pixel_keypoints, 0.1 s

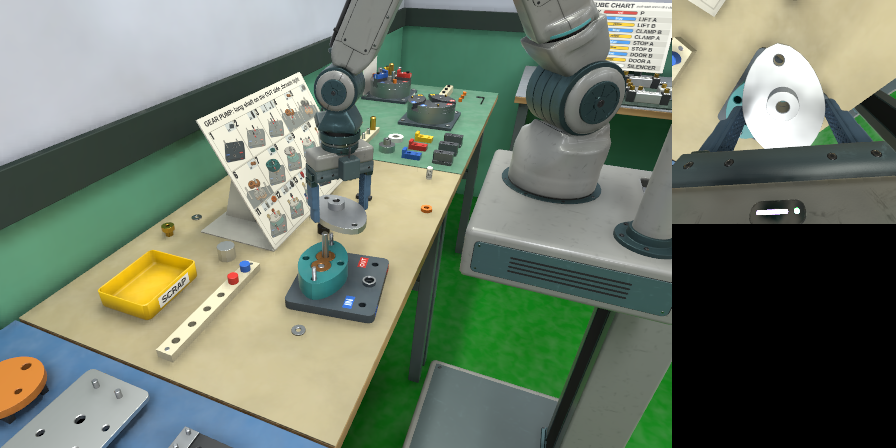R 7 -29 841, 0 85 52, 89 -24 39, 89. Base. Camera 550, 0 -85 -52

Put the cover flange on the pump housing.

R495387467467482490522478450 B500500500
